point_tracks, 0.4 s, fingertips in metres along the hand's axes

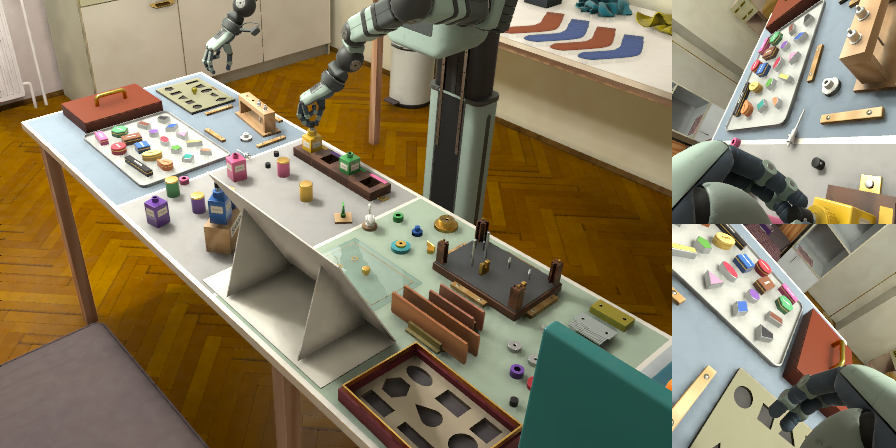R -354 -475 2201, -1 83 55, -88 26 -40, 37, tips 13 15 105, 20 64 105, 5 64 105, -9 33 55. L -63 -271 1913, 0 84 54, 100 -5 8, 7, tips 12 -29 105, 19 -49 105, 6 -49 105, -9 -36 47. Base. Camera 942, 0 -83 -56
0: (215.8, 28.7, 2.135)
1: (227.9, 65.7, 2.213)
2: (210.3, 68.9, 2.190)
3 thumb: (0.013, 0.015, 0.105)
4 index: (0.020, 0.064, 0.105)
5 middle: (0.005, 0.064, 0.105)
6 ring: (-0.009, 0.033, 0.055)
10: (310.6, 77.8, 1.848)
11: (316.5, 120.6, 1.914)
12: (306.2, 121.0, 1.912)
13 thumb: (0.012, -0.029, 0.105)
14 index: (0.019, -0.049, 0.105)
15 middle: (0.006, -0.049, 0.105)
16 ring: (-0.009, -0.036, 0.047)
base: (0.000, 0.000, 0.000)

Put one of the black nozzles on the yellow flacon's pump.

0: (215.8, 28.8, 2.135)
1: (227.9, 65.7, 2.213)
2: (210.3, 69.0, 2.190)
6 ring: (-0.009, 0.033, 0.056)
10: (310.7, 78.1, 1.849)
11: (317.0, 120.8, 1.915)
12: (306.2, 121.3, 1.912)
13 thumb: (0.012, -0.028, 0.105)
14 index: (0.019, -0.050, 0.105)
15 middle: (0.006, -0.050, 0.105)
16 ring: (-0.009, -0.036, 0.048)
